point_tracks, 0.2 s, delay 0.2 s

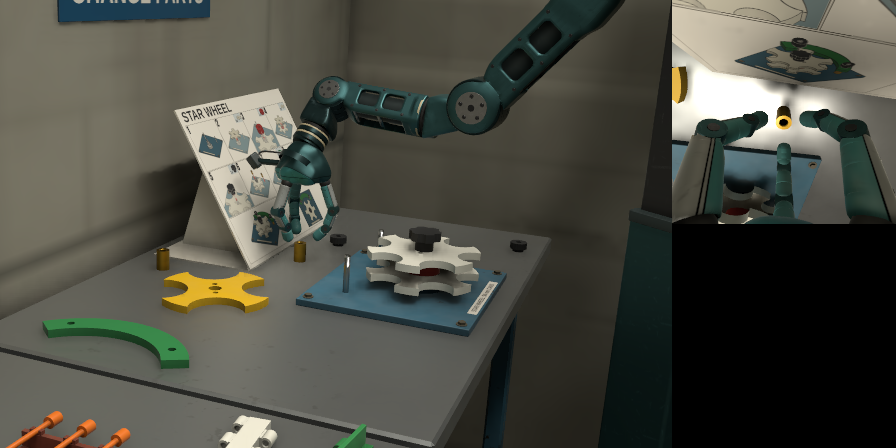R -63 12 1582, -5 96 26, 68 -16 72, 44, tips 0 -30 152, 26 15 152, -26 15 152. Base. Camera 485, 5 -96 -26
0: (302.6, 164.0, 1.550)
1: (287.2, 232.7, 1.559)
2: (312.3, 226.8, 1.604)
3: (0.000, -0.030, 0.152)
4: (0.026, 0.015, 0.152)
5: (-0.026, 0.015, 0.152)
base: (0.000, 0.000, 0.000)

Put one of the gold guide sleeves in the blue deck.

0: (302.2, 176.3, 1.556)
1: (286.8, 244.6, 1.565)
2: (311.9, 238.4, 1.610)
3: (0.000, -0.031, 0.152)
4: (0.027, 0.015, 0.152)
